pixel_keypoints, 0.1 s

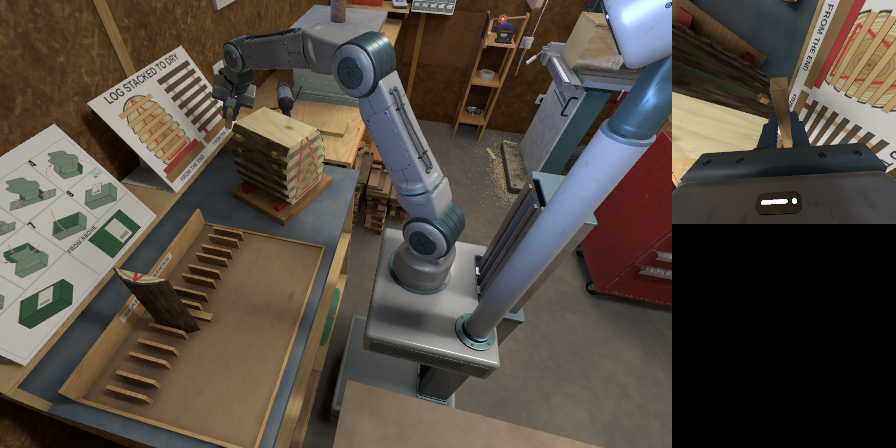R -321 -329 977, -41 38 83, -91 -14 -38, 17. Base. Camera 844, 2 -68 -73

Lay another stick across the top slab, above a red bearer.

R396287505400332507393330517 B500500500
